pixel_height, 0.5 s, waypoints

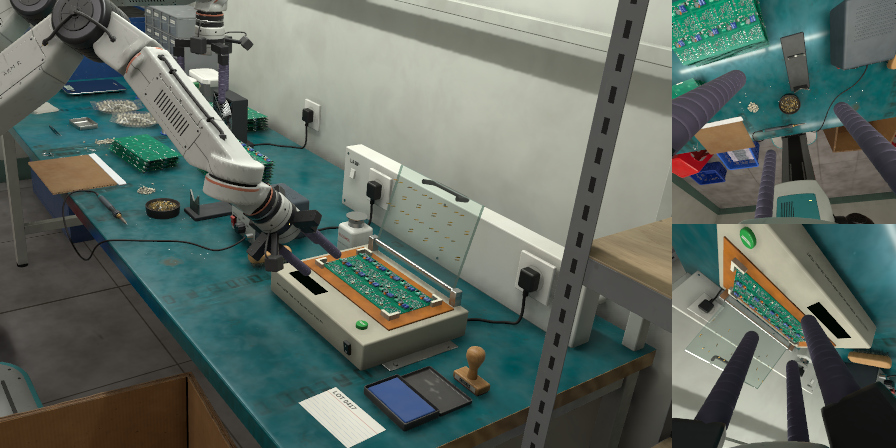R 11 595 1191, 59 71 39, -59 71 -39, 60. L -271 454 1734, 0 100 0, 56 0 -83, 116. Camera 748, 3 41 91, 100 -7 0

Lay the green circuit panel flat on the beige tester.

R318253154501499501500 L209091294500500500500
